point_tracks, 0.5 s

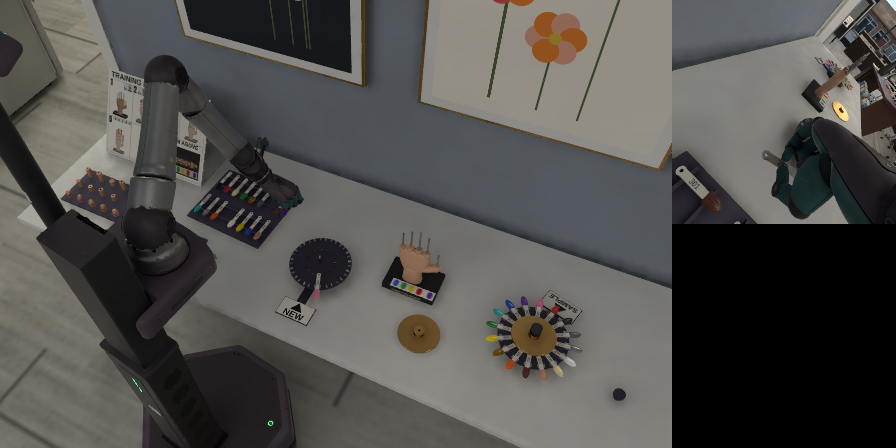R -147 -55 1849, 4 64 77, 96 19 -21, 1, tips 18 35 106, 19 57 108, 6 45 63, -10 42 56, -22 42 51. Base. Camera 1501, -4 -63 -78
0: (282.8, 177.7, 1.757)
1: (283.8, 204.4, 1.851)
2: (290.2, 205.7, 1.847)
3: (0.018, 0.035, 0.106)
4: (0.019, 0.057, 0.108)
5: (0.006, 0.045, 0.063)
6: (-0.010, 0.042, 0.056)
7: (-0.022, 0.042, 0.051)
base: (0.000, 0.000, 0.000)

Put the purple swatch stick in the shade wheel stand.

0: (297.3, 199.3, 1.693)
1: (297.2, 227.1, 1.784)
2: (303.9, 227.3, 1.782)
3: (0.018, 0.039, 0.104)
4: (0.020, 0.053, 0.106)
5: (0.007, 0.045, 0.063)
7: (-0.021, 0.041, 0.052)
